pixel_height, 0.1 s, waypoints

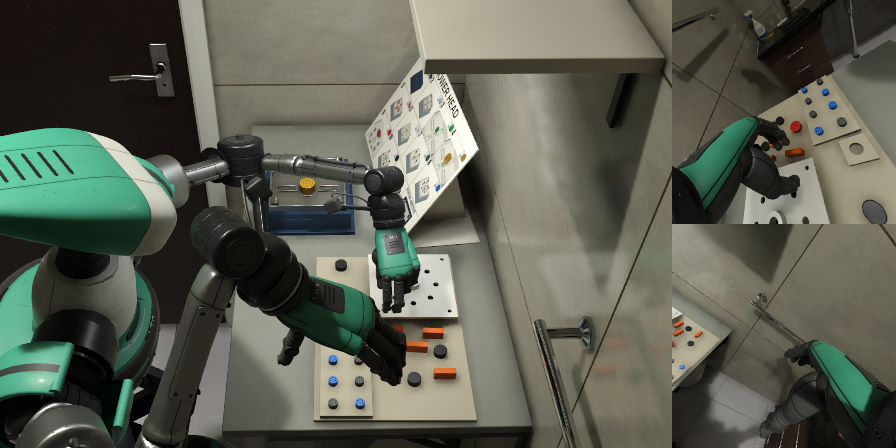R 8 669 491, 0 100 0, 100 0 1, 96, tips 15 -12 123, 21 106 124, 4 106 125, -13 107 122, -28 104 102. L 103 1068 928, -1 100 -3, -23 3 97, 47, tips 15 -16 125, 24 -77 125, 6 -78 125, -10 -40 66, -21 -39 59. Base. Camera 1154, 1 69 72, 100 -1 0

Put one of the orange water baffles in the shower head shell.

R337356485500500500500 L407318075500521500501t500500500i500500500m500500500l499500499 B500500500
